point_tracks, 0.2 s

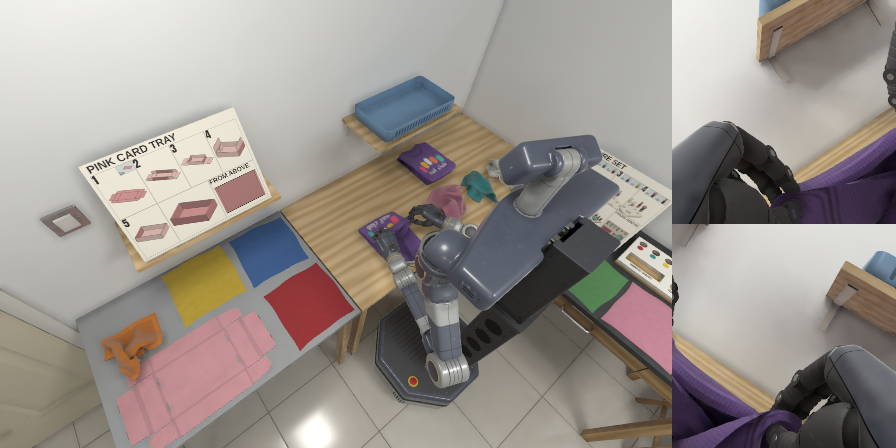R 311 -20 1388, -60 14 79, -53 -81 -27, 0, tips 16 42 122, 21 57 125, 4 56 125, -12 52 121, -28 54 110. L 191 52 1333, -14 -12 98, 26 95 15, 0, tips 17 -42 122, 21 -58 125, 5 -57 124, -12 -52 121, -28 -55 109. Base. Camera 1225, 2 -58 -81
0: (435.3, 213.6, 1.294)
1: (412.0, 220.2, 1.391)
2: (409.7, 216.2, 1.386)
3: (0.016, 0.042, 0.122)
4: (0.021, 0.057, 0.125)
5: (0.004, 0.056, 0.125)
6: (-0.012, 0.052, 0.121)
7: (-0.028, 0.054, 0.110)
10: (392.7, 241.6, 1.215)
11: (384.1, 238.7, 1.334)
12: (382.8, 233.9, 1.331)
13: (0.017, -0.042, 0.122)
14: (0.021, -0.058, 0.125)
15: (0.005, -0.057, 0.124)
16: (-0.012, -0.052, 0.121)
17: (-0.028, -0.055, 0.109)
base: (0.000, 0.000, 0.000)

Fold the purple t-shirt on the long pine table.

0: (437.9, 220.1, 1.299)
1: (414.5, 226.3, 1.396)
2: (412.3, 222.4, 1.391)
3: (0.016, 0.050, 0.119)
4: (0.020, 0.051, 0.123)
5: (0.004, 0.053, 0.124)
6: (-0.012, 0.053, 0.122)
10: (395.9, 248.7, 1.219)
11: (387.1, 245.3, 1.339)
12: (385.9, 240.4, 1.336)
13: (0.017, -0.050, 0.119)
14: (0.021, -0.051, 0.123)
15: (0.005, -0.055, 0.123)
16: (-0.012, -0.053, 0.121)
